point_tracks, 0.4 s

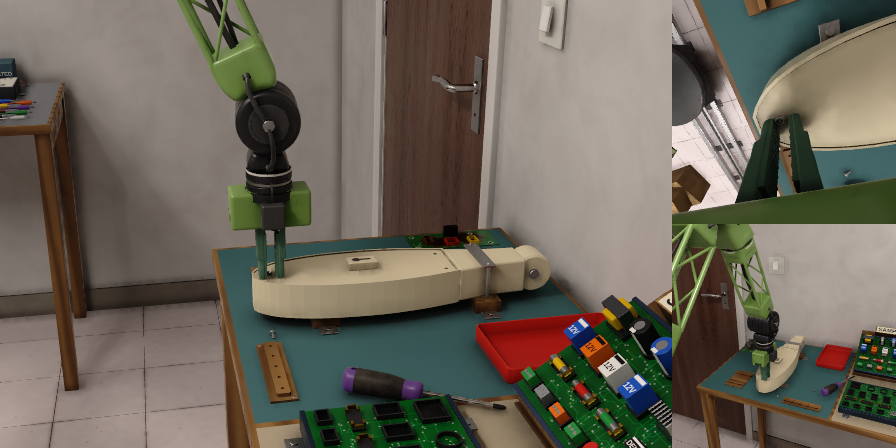R -93 79 1322, 0 93 36, 98 -7 18, 13. Base. Camera 1414, 0 -93 -36
0: (268.4, 199.7, 1.278)
1: (259.1, 278.8, 1.319)
2: (281.7, 277.0, 1.325)
base: (0.000, 0.000, 0.000)

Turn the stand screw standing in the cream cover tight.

0: (266.4, 197.3, 1.287)
1: (257.5, 276.1, 1.327)
2: (279.2, 274.4, 1.333)
base: (0.000, 0.000, -0.001)
